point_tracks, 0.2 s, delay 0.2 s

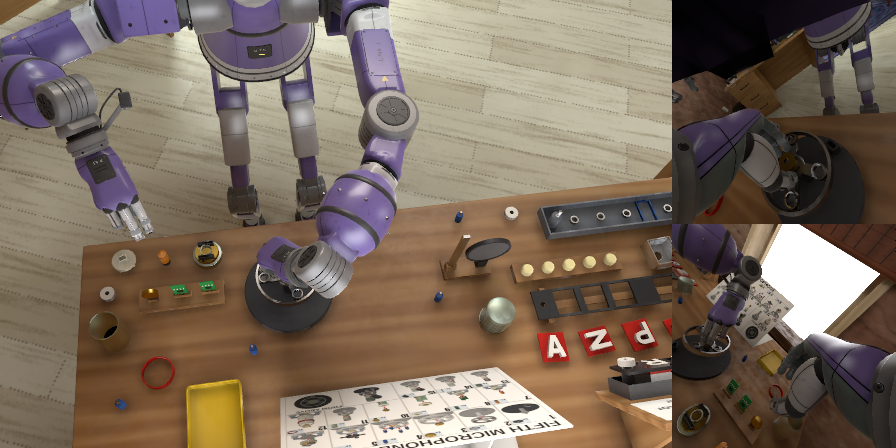R -337 -7 1014, 8 62 78, 48 66 -57, 36, tips 15 21 124, 24 72 125, 6 72 125, -10 40 66. L -94 90 1128, -3 46 89, 76 58 -28, 31, tips 15 -24 125, 23 -70 125, 6 -69 125, -10 -41 65. Base. Camera 1147, 3 -46 -89
0: (110.7, 170.2, 0.920)
1: (132.2, 208.1, 1.030)
2: (141.7, 229.8, 0.998)
3: (0.015, 0.021, 0.124)
4: (0.024, 0.072, 0.125)
5: (0.006, 0.072, 0.125)
6: (-0.010, 0.040, 0.066)
10: (282.0, 243.0, 1.021)
11: (295.3, 278.6, 1.121)
12: (275.5, 262.5, 1.135)
13: (0.015, -0.024, 0.125)
14: (0.023, -0.070, 0.125)
15: (0.006, -0.069, 0.125)
16: (-0.010, -0.041, 0.065)
base: (0.000, 0.000, 0.000)

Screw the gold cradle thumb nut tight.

0: (111.0, 169.9, 0.920)
1: (132.4, 207.8, 1.029)
2: (141.9, 229.6, 0.997)
6: (-0.010, 0.040, 0.065)
10: (282.9, 243.2, 1.022)
11: (299.7, 269.1, 1.131)
12: (273.0, 272.3, 1.126)
14: (0.023, -0.069, 0.125)
15: (0.006, -0.070, 0.125)
